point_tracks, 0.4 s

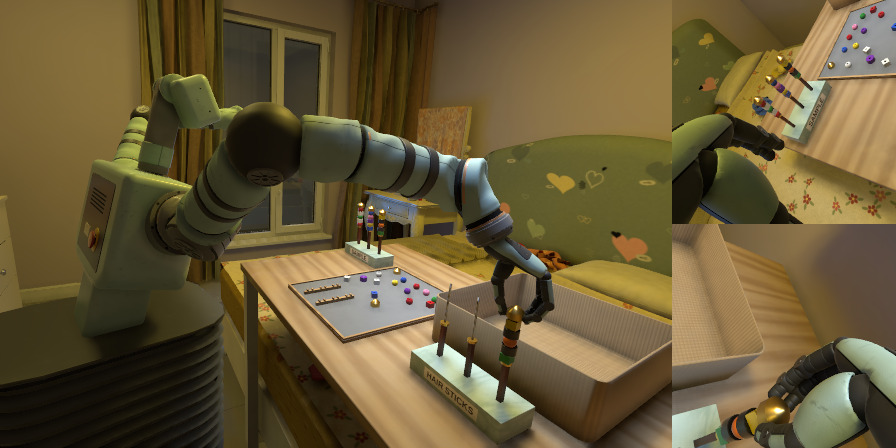R 265 128 529, -6 97 24, 89 16 -43, 19, tips 12 24 104, 18 55 105, 3 55 105. L -244 -179 1258, -5 97 23, -100 -4 -5, 81, tips 13 10 103, 18 -89 104, 3 -90 105. Base. Camera 1209, 5 -97 -23
0: (530.0, 231.6, 0.501)
1: (500.4, 306.4, 0.538)
2: (529.1, 313.3, 0.521)
3: (0.012, 0.024, 0.104)
4: (0.018, 0.055, 0.105)
5: (0.003, 0.055, 0.105)
10: (265.6, 136.9, 1.230)
11: (251.0, 171.4, 1.255)
12: (279.9, 172.7, 1.260)
13: (0.013, 0.010, 0.103)
14: (0.018, -0.089, 0.104)
15: (0.003, -0.090, 0.105)
base: (0.000, 0.000, 0.000)

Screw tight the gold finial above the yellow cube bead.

0: (531.0, 231.6, 0.499)
1: (509.8, 306.2, 0.539)
2: (521.7, 313.9, 0.517)
3: (0.014, 0.032, 0.102)
4: (0.017, 0.050, 0.104)
5: (0.003, 0.052, 0.104)
10: (265.5, 136.9, 1.229)
11: (251.0, 171.3, 1.255)
12: (279.9, 172.6, 1.260)
